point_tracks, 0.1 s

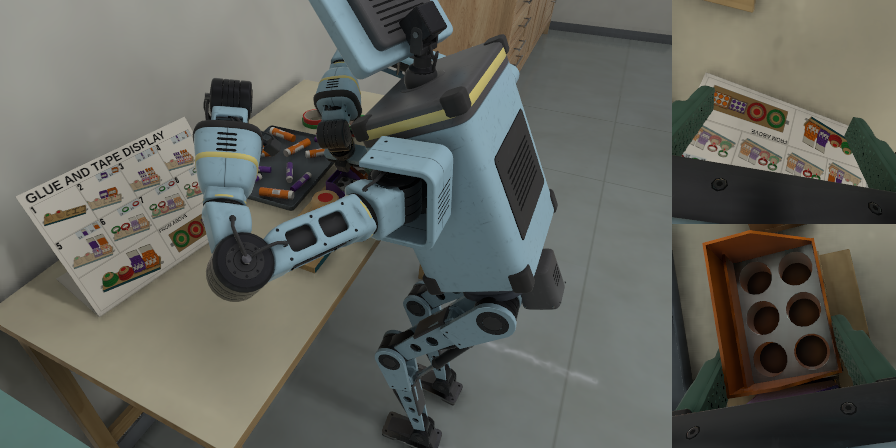R 59 -160 1413, 31 31 90, 89 24 -39, 75. L -218 -77 1020, -15 70 70, -47 57 -67, 110. Base. Camera 833, -3 -77 -64
0: (343.2, 149.0, 1.305)
1: (340.7, 164.3, 1.431)
2: (370.6, 170.9, 1.394)
10: (230.4, 138.8, 0.936)
11: (210.2, 203.1, 0.976)
12: (248.6, 170.6, 1.064)
base: (0.000, 0.000, 0.000)

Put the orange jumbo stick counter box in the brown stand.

0: (345.6, 148.8, 1.306)
1: (341.8, 164.3, 1.432)
2: (371.1, 171.7, 1.397)
